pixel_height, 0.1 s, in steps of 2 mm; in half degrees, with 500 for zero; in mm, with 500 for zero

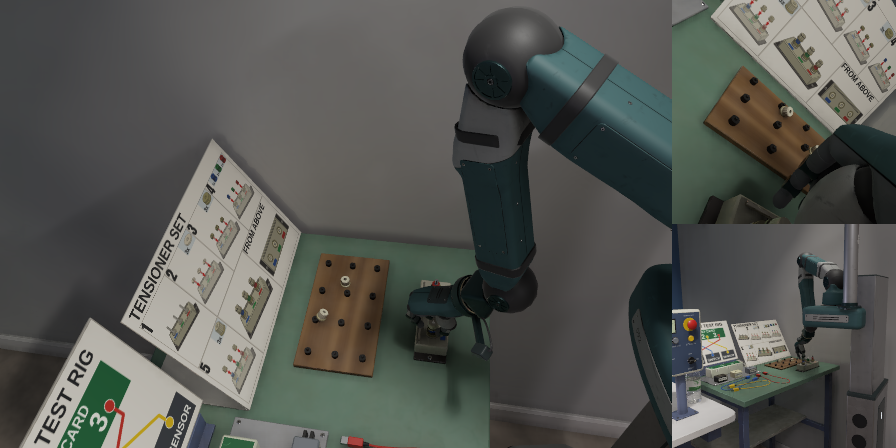R 112 886 533, 6 99 12, -89 0 45, 11, tips 17 28 124, 15 65 125, 6 44 74. Camera 1824, -5 75 66, 100 6 0

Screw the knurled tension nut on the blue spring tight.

R437325469500503500498t500501500i500500500m500500500
